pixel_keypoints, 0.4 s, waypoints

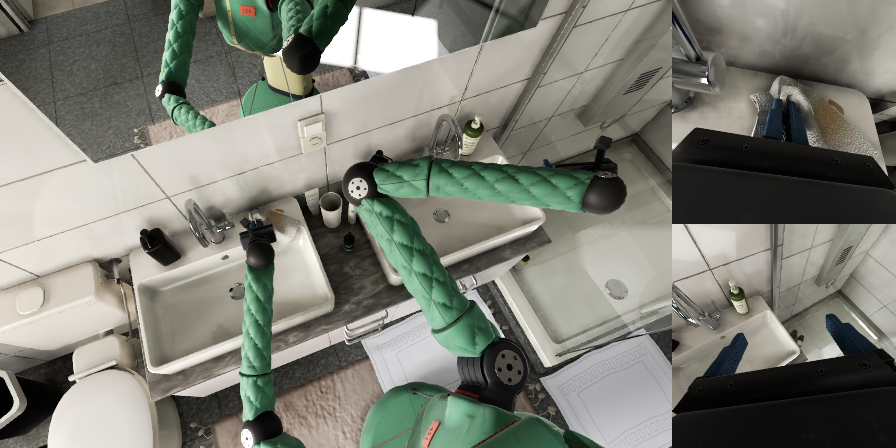R 590 -153 976, 26 -44 86, 95 -4 -30, 110. L -276 -1 1361, -23 -46 86, 95 -28 10, 7. Camera 2028, -2 -42 -91

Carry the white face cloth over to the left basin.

R748431500 L434518507437491507427495506
